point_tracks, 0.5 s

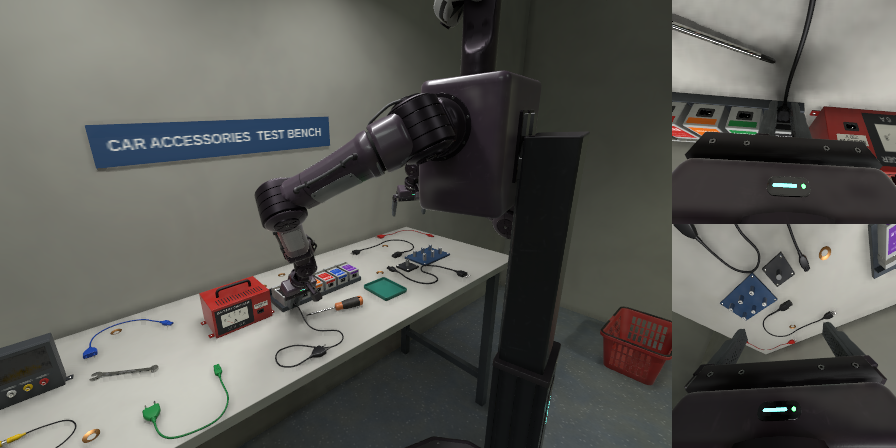R 292 -49 1291, 1 74 67, -100 8 -6, 110. L -146 272 1108, -24 73 64, -80 22 -56, 18. Base. Camera 610, -5 -95 -29
0: (412.1, 186.2, 1.211)
1: (423.6, 209.5, 1.295)
2: (391.8, 211.9, 1.287)
10: (298.7, 280.5, 1.032)
11: (287.8, 304.0, 1.097)
12: (297.5, 300.1, 1.118)
base: (0.000, 0.000, 0.000)

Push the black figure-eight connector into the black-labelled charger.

0: (411.7, 186.4, 1.213)
1: (423.2, 209.6, 1.297)
2: (391.5, 212.1, 1.289)
10: (296.0, 278.3, 1.046)
11: (287.3, 300.1, 1.118)
12: (292.3, 298.1, 1.129)
